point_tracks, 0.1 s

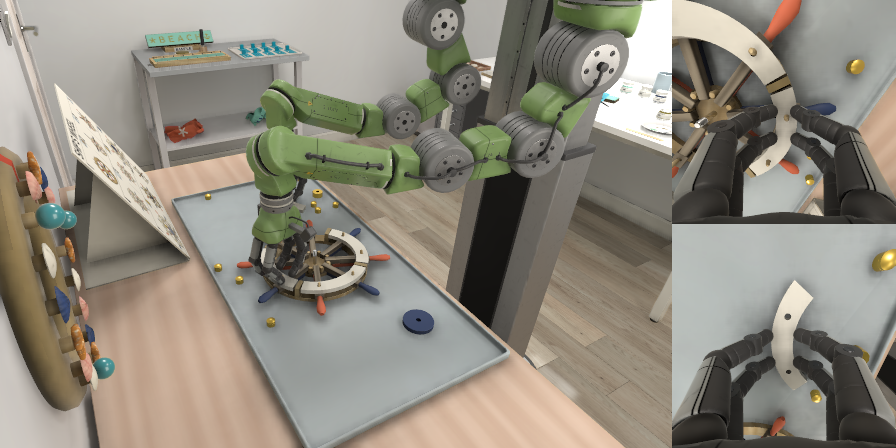R -135 -75 1238, -3 84 54, 83 -28 48, 22, tips 18 -19 147, 18 19 147, -18 18 146, -18 -19 146. L -111 93 936, -3 85 53, -67 38 -64, 13, tips 19 14 146, 18 -15 146, -18 -15 146, -18 16 146. Base. Camera 630, 3 -84 -54
0: (281.7, 151.9, 1.174)
1: (276.0, 196.4, 1.228)
2: (290.2, 192.4, 1.248)
3: (0.018, -0.019, 0.147)
4: (0.018, 0.019, 0.147)
5: (-0.018, 0.018, 0.146)
6: (-0.018, -0.019, 0.146)
10: (276.6, 218.4, 0.873)
11: (272.7, 273.9, 0.926)
12: (285.1, 266.5, 0.947)
13: (0.019, 0.014, 0.146)
14: (0.018, -0.015, 0.146)
15: (-0.018, -0.015, 0.146)
16: (-0.018, 0.016, 0.146)
base: (0.000, 0.000, 0.000)

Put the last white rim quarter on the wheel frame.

0: (281.6, 152.0, 1.174)
1: (277.9, 195.9, 1.231)
2: (288.3, 193.0, 1.246)
3: (0.018, -0.013, 0.146)
4: (0.018, 0.013, 0.146)
5: (-0.018, 0.014, 0.146)
6: (-0.018, -0.015, 0.146)
10: (276.6, 218.6, 0.872)
11: (275.3, 272.6, 0.930)
12: (282.9, 268.1, 0.943)
13: (0.019, 0.009, 0.144)
14: (0.018, -0.006, 0.142)
15: (-0.018, -0.005, 0.142)
16: (-0.018, 0.006, 0.142)
